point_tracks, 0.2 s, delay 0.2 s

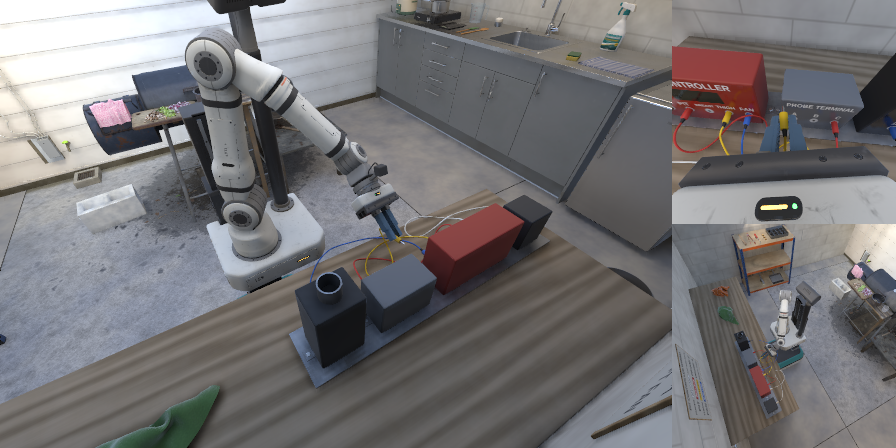R 146 25 774, 48 87 -11, -78 37 -49, 12. Base. Camera 1596, -4 -72 -69
0: (369.3, 192.2, 0.787)
1: (397.4, 230.7, 0.782)
2: (388.7, 235.6, 0.766)
base: (0.000, 0.000, 0.000)

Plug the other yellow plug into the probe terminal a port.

0: (365.1, 210.3, 0.846)
1: (384.3, 250.2, 0.837)
2: (378.4, 252.5, 0.828)
